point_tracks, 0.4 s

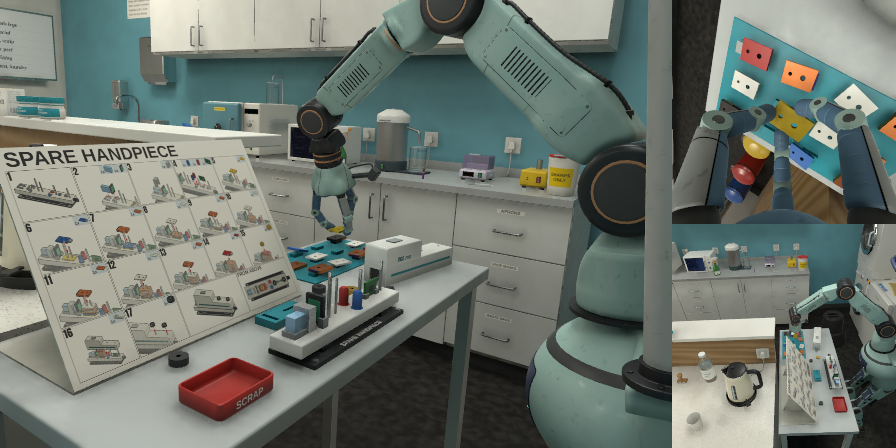R 12 4 1168, 17 87 46, -62 46 -64, 26, tips 0 -18 145, 21 9 146, -21 9 146. Base. Camera 327, 4 -98 -22
0: (330.8, 175.0, 1.112)
1: (346.8, 219.8, 1.183)
2: (333.9, 229.5, 1.153)
3: (0.000, -0.018, 0.145)
4: (0.021, 0.009, 0.146)
5: (-0.021, 0.009, 0.146)
base: (0.000, 0.000, 0.000)

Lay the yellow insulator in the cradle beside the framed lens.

0: (329.1, 172.1, 1.018)
1: (343.9, 222.9, 1.083)
2: (334.8, 230.0, 1.063)
4: (0.013, 0.007, 0.144)
5: (-0.012, 0.007, 0.144)
